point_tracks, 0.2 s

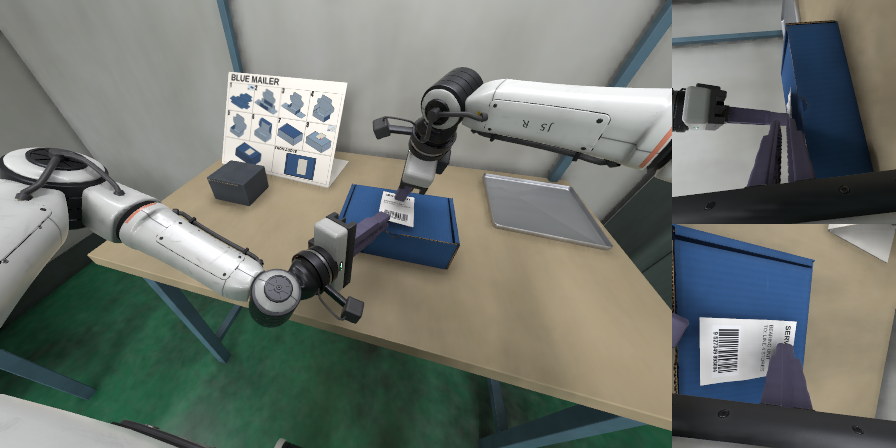R 153 -68 563, -1 39 92, 31 -88 37, 0. L 91 -5 479, 67 -40 63, -4 82 57, 8. Base. Head 15 42. Camera 422, 0 -74 -67
0: (416.9, 162.3, 0.452)
1: (399.3, 197.5, 0.559)
2: (401.1, 190.4, 0.567)
10: (341.3, 248.5, 0.404)
11: (379.2, 226.2, 0.487)
12: (381.3, 214.6, 0.472)
base: (0.000, 0.000, 0.000)
head: (0.268, 0.735)

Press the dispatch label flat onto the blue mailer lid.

0: (417.2, 164.5, 0.458)
1: (400.0, 199.0, 0.565)
2: (401.7, 192.0, 0.572)
10: (334.3, 252.7, 0.393)
11: (374.2, 229.4, 0.477)
12: (376.2, 217.2, 0.460)
